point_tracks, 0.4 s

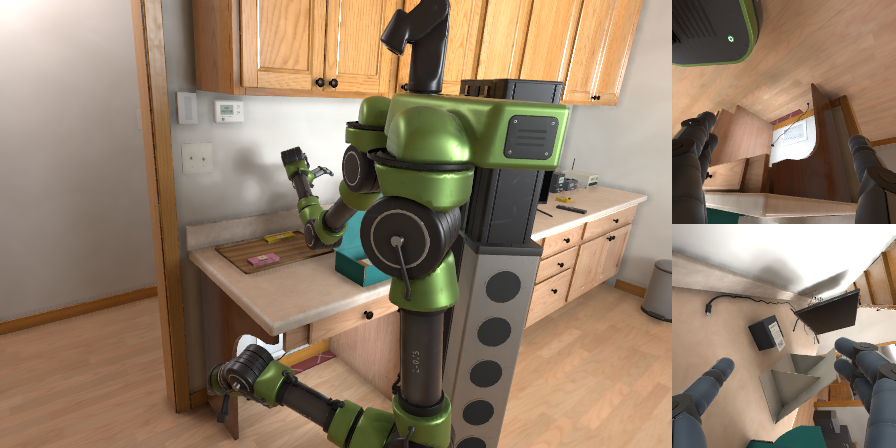R -56 -158 1706, 59 8 80, 46 -85 -26, 100, tips 0 -59 145, 12 58 146, -12 58 146. L -230 413 1011, 3 60 80, -99 -9 11, 126, tips 0 75 145, 12 -74 147, -12 -74 147. Base. Camera 1413, 5 -95 -32
0: (302.1, 179.5, 1.610)
1: (314.7, 197.0, 1.722)
2: (328.1, 171.4, 1.691)
3: (0.000, -0.059, 0.145)
4: (0.012, 0.058, 0.146)
5: (-0.012, 0.058, 0.146)
10: (228.0, 379.3, 0.915)
11: (211.0, 389.9, 1.019)
12: (269.3, 398.2, 1.003)
13: (0.000, 0.075, 0.145)
14: (0.012, -0.074, 0.147)
15: (-0.012, -0.074, 0.147)
base: (0.000, 0.000, 0.000)

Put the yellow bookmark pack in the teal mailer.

0: (281.3, 179.7, 1.662)
1: (289.0, 202.1, 1.765)
2: (311.5, 191.8, 1.709)
4: (0.012, 0.057, 0.146)
10: (228.1, 379.2, 0.915)
11: (211.0, 389.9, 1.019)
12: (269.3, 398.2, 1.003)
